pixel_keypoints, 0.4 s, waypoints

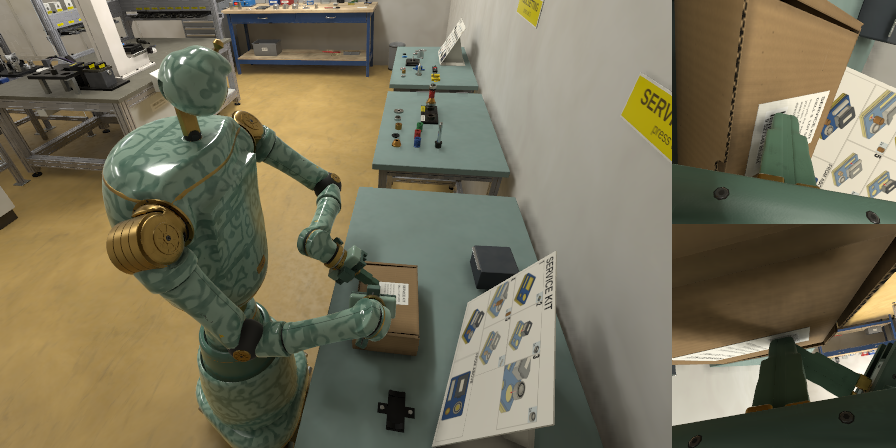R 106 191 981, 16 -7 98, -99 -6 16, 0. L 107 166 1014, 79 55 28, 60 -57 -57, 0. Base. Camera 853, -4 -78 -62

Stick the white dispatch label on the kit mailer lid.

R536617481544599482532597484 L504543491541573488533581495 B500500500
